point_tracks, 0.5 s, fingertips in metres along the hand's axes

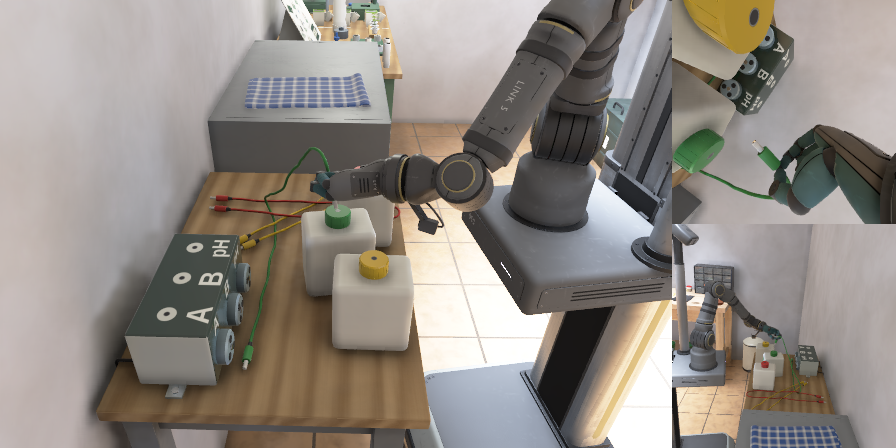R -14 -71 756, -43 -29 86, -90 22 -37, 0, tips 14 31 91, 16 44 92, 5 37 52. Base. Camera 591, 1 -82 -57
0: (363.6, 195.1, 0.653)
1: (331.8, 174.6, 0.760)
2: (319.7, 177.0, 0.752)
3 thumb: (0.014, 0.031, 0.091)
4 index: (0.016, 0.044, 0.092)
5 middle: (0.005, 0.037, 0.052)
base: (0.000, 0.000, 0.000)

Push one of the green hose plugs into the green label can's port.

0: (375.0, 208.9, 0.693)
1: (341.3, 172.2, 0.787)
2: (329.5, 174.7, 0.779)
3 thumb: (0.015, 0.037, 0.088)
4 index: (0.017, 0.038, 0.089)
